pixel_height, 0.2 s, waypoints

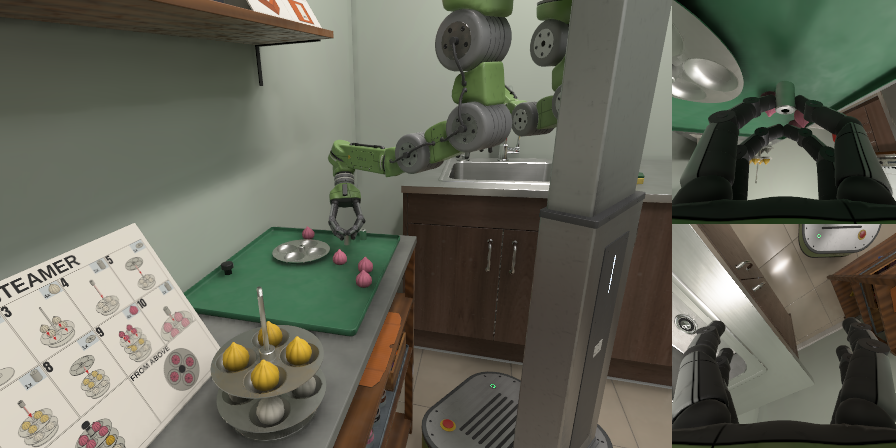R 493 278 1497, 0 100 0, -78 0 -63, 126, tips 18 -74 147, 18 74 147, -18 74 147, -18 -74 147. L 9 420 1094, 0 80 -60, 100 0 0, 16, tips 19 17 146, 18 -15 146, -18 -6 142, -18 5 142. Base. Camera 490, -2 33 94, 100 5 0

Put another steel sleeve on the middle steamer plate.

R473151211500500500500r500500500 L344225098500500500486t500484493i500523490m500512494r500488493 B500500500
